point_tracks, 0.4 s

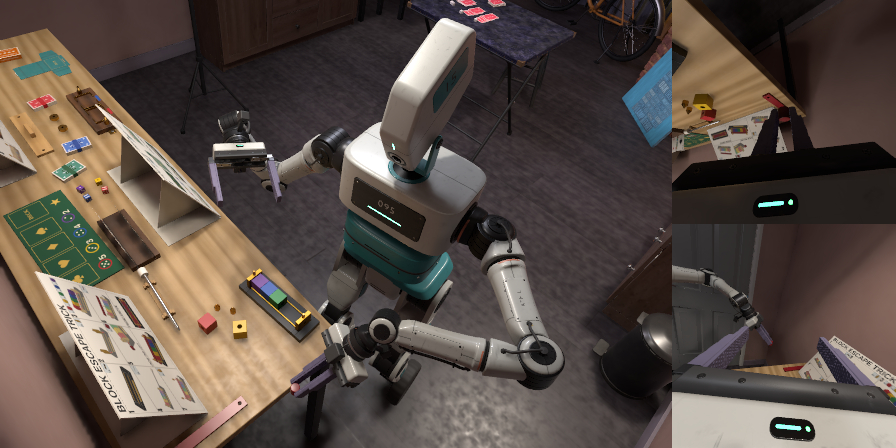R -206 -62 1119, 28 80 -54, -93 9 -34, 128. L -83 370 1065, -72 61 34, 34 73 -59, 21. Base. Camera 1192, 8 -65 -76
0: (240.2, 160.7, 1.184)
1: (278.8, 194.8, 1.145)
2: (217.0, 199.4, 1.094)
10: (336.4, 358.8, 1.024)
11: (301.0, 394.1, 1.053)
12: (295.8, 377.3, 1.077)
base: (0.000, 0.000, 0.000)

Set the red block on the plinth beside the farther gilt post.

0: (237.3, 184.0, 1.193)
1: (257.8, 227.0, 1.155)
2: (217.1, 228.5, 1.143)
10: (336.4, 358.7, 1.024)
11: (299.7, 389.7, 1.059)
12: (297.1, 381.5, 1.071)
